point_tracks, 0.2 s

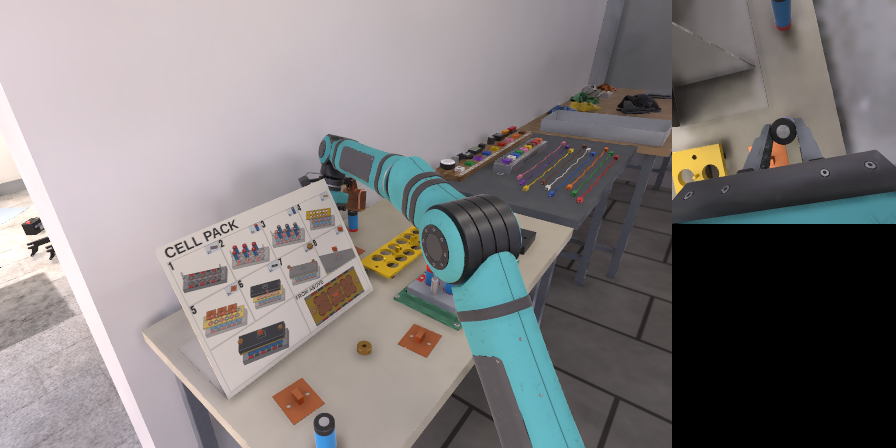R -43 19 1102, -21 96 20, -73 -29 62, 31. Base. Camera 605, -5 -88 -46
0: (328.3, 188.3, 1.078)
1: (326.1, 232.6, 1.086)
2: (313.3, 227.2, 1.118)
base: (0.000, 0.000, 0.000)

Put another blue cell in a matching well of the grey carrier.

0: (338.5, 184.8, 1.066)
1: (337.3, 228.7, 1.080)
2: (330.7, 227.5, 1.088)
